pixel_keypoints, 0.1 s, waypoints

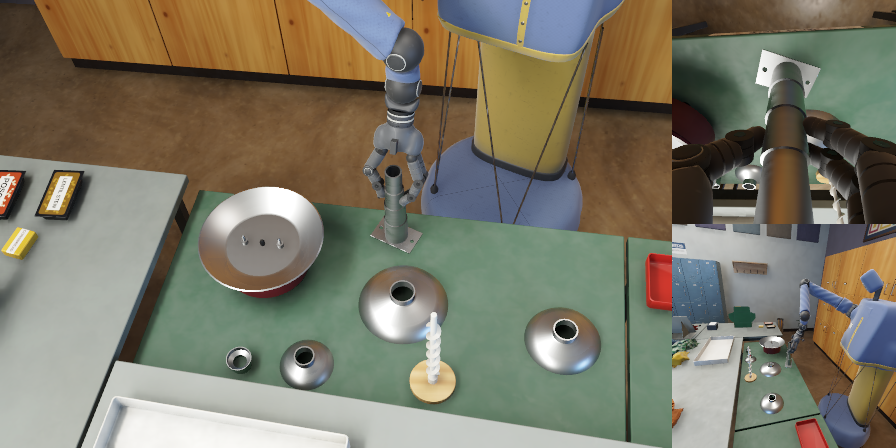R 134 -73 1754, -3 84 54, 95 20 -25, 34, tips 0 -29 176, 15 28 178, -15 28 178. Base. Camera 1560, -10 -58 -81

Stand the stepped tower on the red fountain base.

R560378495547445494564450496t500519493i500484495m500484495 B500500501
